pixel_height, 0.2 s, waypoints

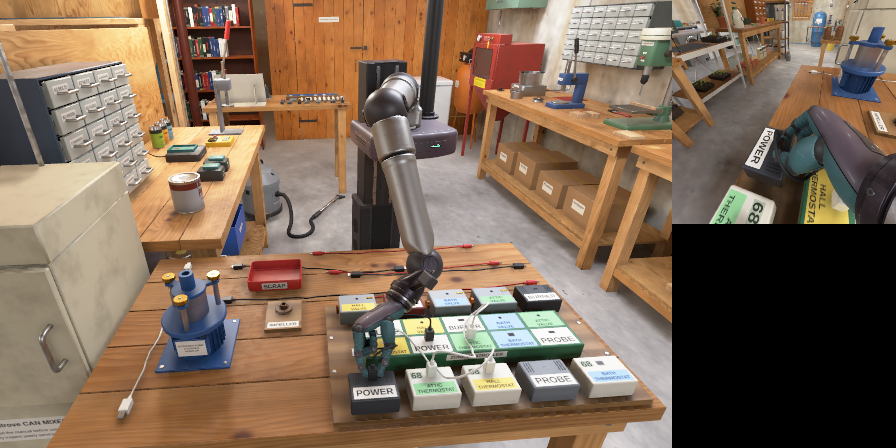R 64 599 558, -2 79 -62, -99 -9 -8, 3, tips 17 36 124, 16 62 125, 7 45 63, -10 43 56, -22 42 51. Base. Camera 670, -1 45 89, 100 1 0

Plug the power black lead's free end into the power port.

R373369069500502499497t502534483i506465482m500500501r500500500l501500500 B500500500
